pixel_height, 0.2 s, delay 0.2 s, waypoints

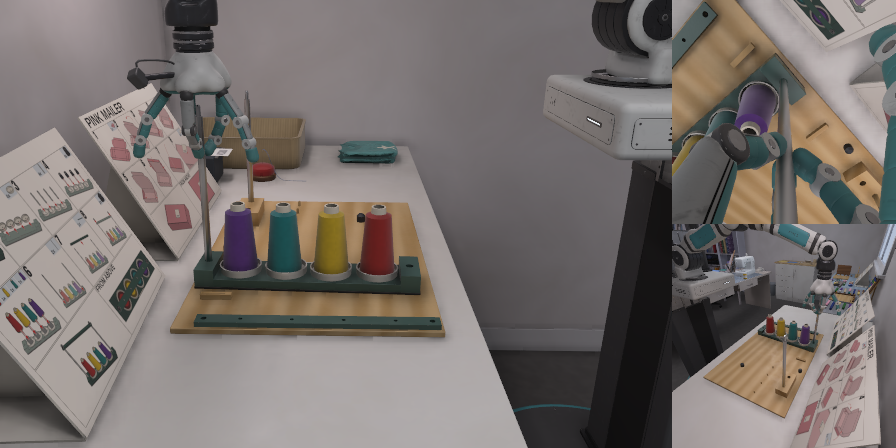R -211 235 967, 0 100 1, 12 -1 99, 6, tips 0 -10 145, 89 -29 145, 7 9 146, -6 9 146, -90 -29 144. Base. Camera 471, 0 35 94, 100 -1 0

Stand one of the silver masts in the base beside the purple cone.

R201153228500500500494t500519487i500500500m490485489r511484488l500500500 B500500500
